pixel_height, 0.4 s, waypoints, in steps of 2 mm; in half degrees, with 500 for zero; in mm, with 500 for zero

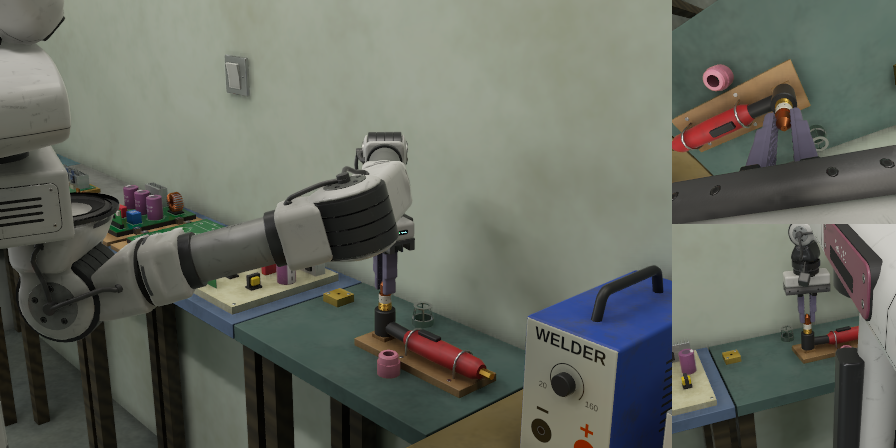R 73 537 1337, 0 100 0, -45 0 89, 16. Camera 1467, 0 31 95, 100 2 0

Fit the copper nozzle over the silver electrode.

R384284464500500500522
